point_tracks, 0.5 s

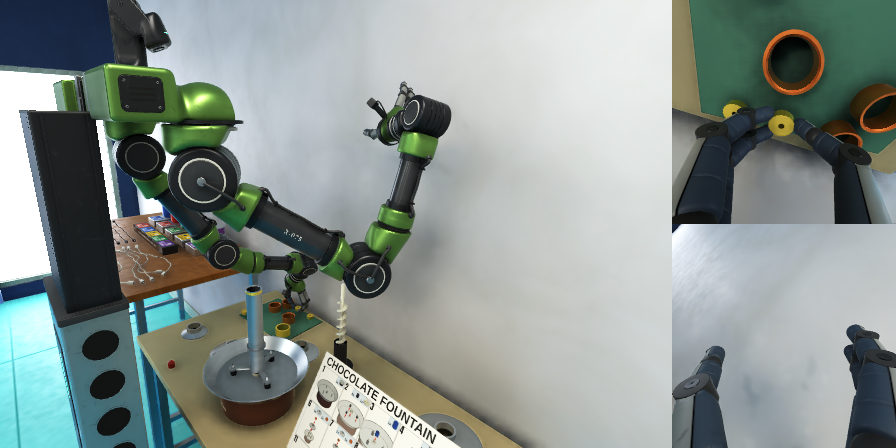R 132 -292 966, -2 -55 84, 64 -65 -41, 126, tips 0 -75 146, 12 74 147, -12 74 147. L -160 345 1551, 6 92 39, -85 -16 49, 19, tips 0 17 145, 12 -19 146, -12 -18 146. Base. Camera 810, 2 -96 -28
0: (392.6, 125.8, 0.866)
1: (366.6, 131.5, 0.996)
2: (406.1, 88.1, 0.937)
3: (0.000, -0.075, 0.146)
4: (0.012, 0.074, 0.147)
5: (-0.012, 0.074, 0.147)
10: (293.8, 281.2, 1.504)
11: (293.0, 304.6, 1.561)
12: (300.4, 307.1, 1.542)
13: (0.000, 0.017, 0.145)
14: (0.012, -0.019, 0.146)
15: (-0.012, -0.018, 0.146)
base: (0.000, 0.000, 0.000)

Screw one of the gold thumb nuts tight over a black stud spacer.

0: (392.8, 125.8, 0.866)
1: (366.7, 131.6, 0.996)
2: (406.2, 88.3, 0.937)
10: (293.0, 279.1, 1.498)
11: (294.5, 303.2, 1.551)
12: (299.4, 304.3, 1.540)
13: (0.000, 0.009, 0.141)
14: (0.012, -0.011, 0.144)
15: (-0.012, -0.011, 0.144)
